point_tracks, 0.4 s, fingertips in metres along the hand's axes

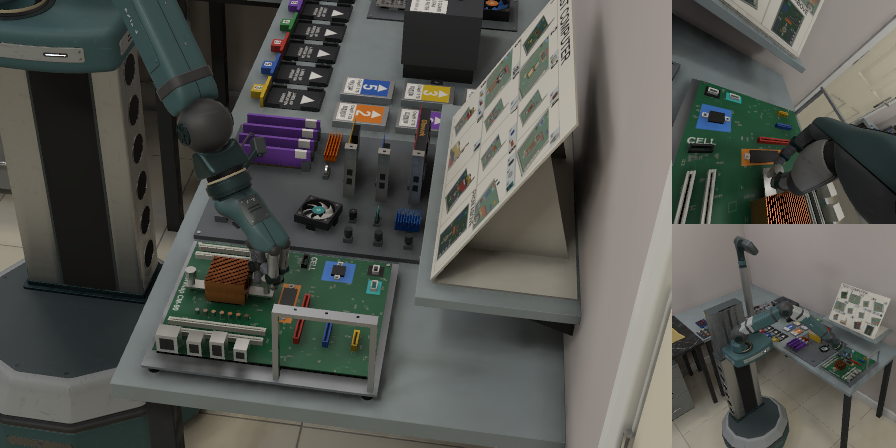R -99 78 1525, -2 80 60, 65 47 -60, 2, tips 10 34 125, 19 58 126, 7 45 70. Base. Camera 1040, 2 -80 -60
0: (264.2, 210.1, 1.453)
1: (261.0, 273.7, 1.531)
2: (270.4, 281.5, 1.518)
3 thumb: (0.010, 0.034, 0.125)
4 index: (0.019, 0.058, 0.126)
5 middle: (0.007, 0.045, 0.070)
base: (0.000, 0.000, 0.000)

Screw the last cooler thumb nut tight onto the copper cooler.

0: (264.4, 209.7, 1.453)
1: (260.8, 273.0, 1.532)
2: (271.0, 281.4, 1.518)
3 thumb: (0.016, 0.031, 0.125)
4 index: (0.015, 0.060, 0.126)
5 middle: (0.007, 0.045, 0.069)
